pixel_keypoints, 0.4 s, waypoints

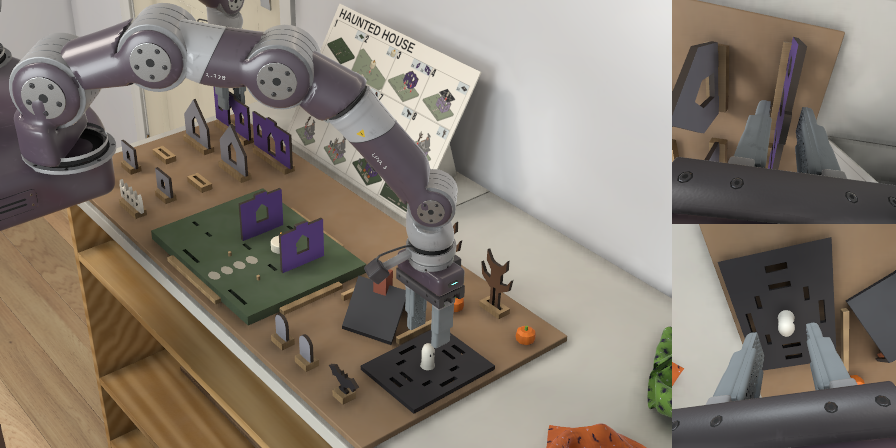R 136 153 1632, 2 84 54, -60 -42 68, 44. L -215 -256 2284, 2 84 54, 81 -33 49, 28. Base. Camera 1107, -2 -84 -54

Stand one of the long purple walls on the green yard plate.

R593554500 L391232500400311497392316503 B500500500
